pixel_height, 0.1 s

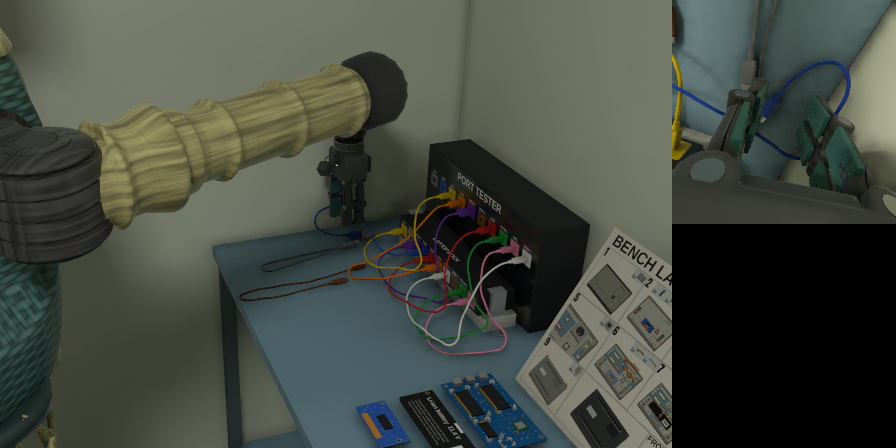R 36 801 1646, -1 100 0, -48 0 88, 42. Base. Camera 862, 1 45 89, 100 -2 0

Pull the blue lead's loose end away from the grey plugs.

R344216048500500500500 B500500500
